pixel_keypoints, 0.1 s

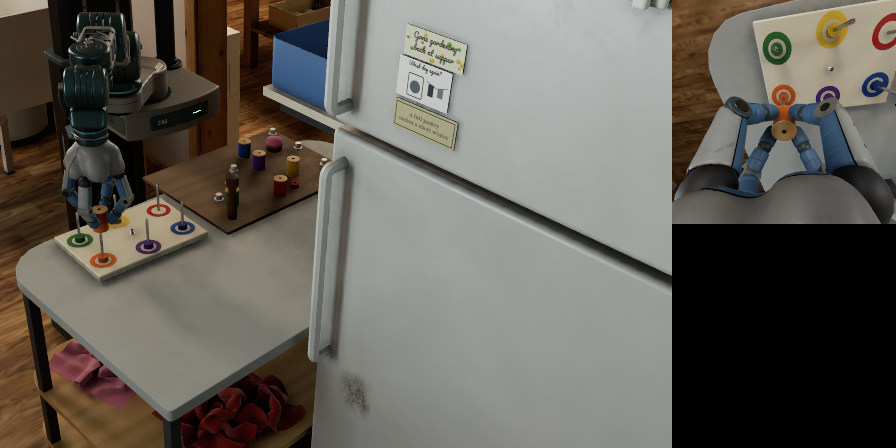R -454 -19 1578, -7 84 54, 99 14 -8, 27, tips 0 -22 157, 22 0 158, 0 24 157, -23 0 157. Camera 988, 7 -84 -54

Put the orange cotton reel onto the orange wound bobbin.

R259409504256489504272493504t500507497i487500494m500489495r512500495
